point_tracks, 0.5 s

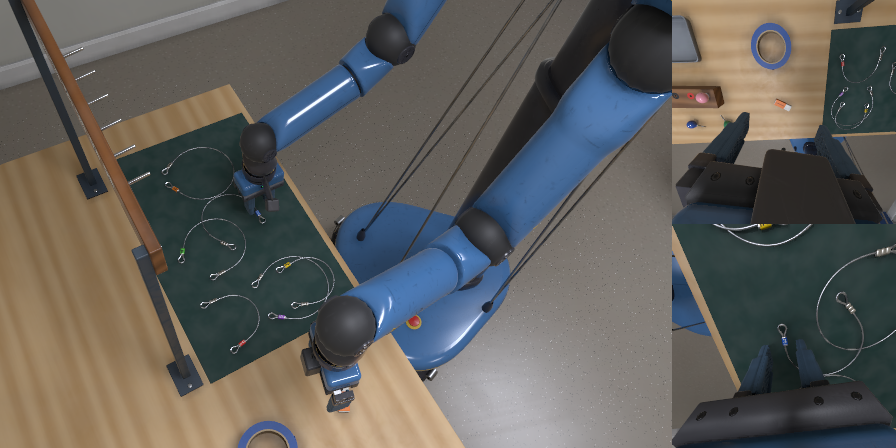R -173 -46 1326, -12 49 87, -85 40 -35, 34. L -14 236 942, -12 48 87, -29 -85 44, 94. Base. Camera 1192, 12 -48 -87
0: (258.0, 172.1, 1.222)
1: (268.3, 197.5, 1.335)
2: (246.5, 207.1, 1.317)
10: (335.0, 349.3, 0.838)
11: (316.0, 338.4, 0.967)
12: (336.3, 407.6, 0.918)
base: (0.000, 0.000, 0.000)

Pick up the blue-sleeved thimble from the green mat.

0: (255.7, 178.8, 1.252)
1: (263.8, 204.2, 1.363)
2: (247.1, 211.6, 1.349)
10: (334.8, 349.4, 0.838)
11: (315.9, 338.4, 0.967)
12: (336.2, 407.7, 0.918)
